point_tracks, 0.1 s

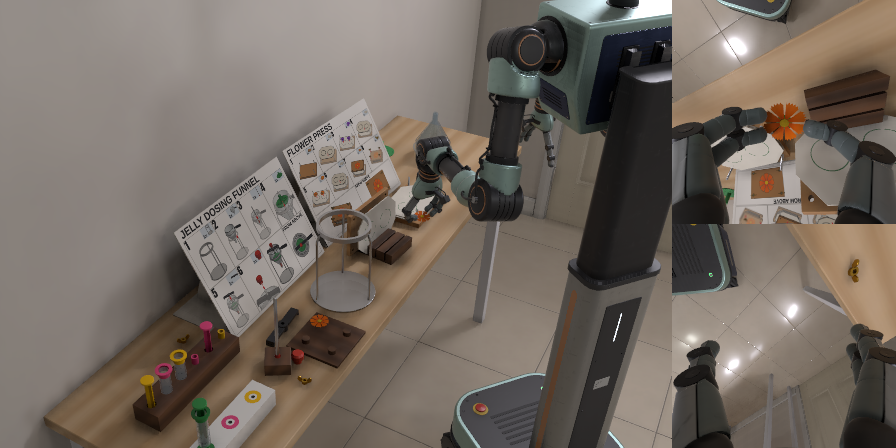R 638 -234 2363, 1 79 61, -34 -57 75, 126, tips 0 -81 142, 12 79 144, -12 79 144. L 240 -21 2071, -4 72 69, -85 34 -41, 36, tips 0 28 130, 12 -25 131, -12 -25 131. Base. Camera 1229, 1 -83 -56
0: (541.5, 116.3, 2.290)
1: (548.4, 161.2, 2.308)
2: (523.4, 138.5, 2.418)
3: (0.000, -0.081, 0.142)
4: (0.012, 0.079, 0.144)
5: (-0.012, 0.079, 0.144)
10: (426.7, 183.0, 1.988)
11: (413.2, 219.0, 2.059)
12: (429.1, 212.2, 2.082)
13: (0.000, 0.028, 0.130)
14: (0.012, -0.025, 0.131)
15: (-0.012, -0.025, 0.131)
base: (0.000, 0.000, 0.000)

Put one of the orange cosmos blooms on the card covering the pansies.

0: (541.4, 116.3, 2.290)
1: (548.3, 161.2, 2.308)
2: (523.4, 138.5, 2.417)
10: (426.5, 183.2, 1.987)
11: (413.3, 219.0, 2.060)
12: (428.7, 212.4, 2.081)
13: (0.000, 0.027, 0.129)
14: (0.012, -0.024, 0.131)
15: (-0.012, -0.024, 0.130)
base: (0.002, -0.002, -0.036)
